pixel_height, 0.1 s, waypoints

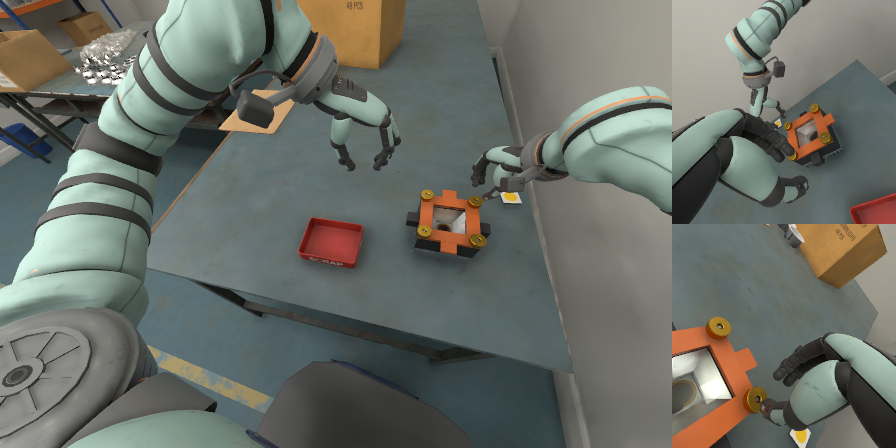R 247 347 295, 0 100 0, -9 0 100, 24, tips 13 23 103, 18 58 105, 3 62 105. L 15 218 249, 0 100 0, -100 0 -5, 26, tips 13 -22 103, 18 -59 105, 3 -62 105. Base. Camera 465, -9 82 56, 99 11 0

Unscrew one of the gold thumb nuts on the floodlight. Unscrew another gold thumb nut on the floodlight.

R482188118500500500513t499491501i500506501m500502501 L394189194500553500511t500508501i500495501m500498501 B501501500
